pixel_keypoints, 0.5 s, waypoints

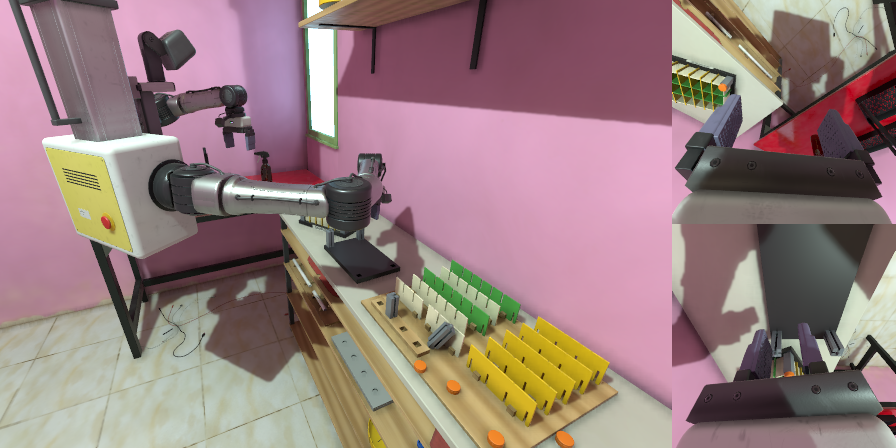R 109 -25 1052, 2 91 41, -82 25 -52, 34. L -362 -297 1193, 1 91 41, -88 -19 44, 94. Base. Camera 557, -1 -91 -41

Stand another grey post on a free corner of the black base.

R555468303559522323551535303 L400331500 B500500500
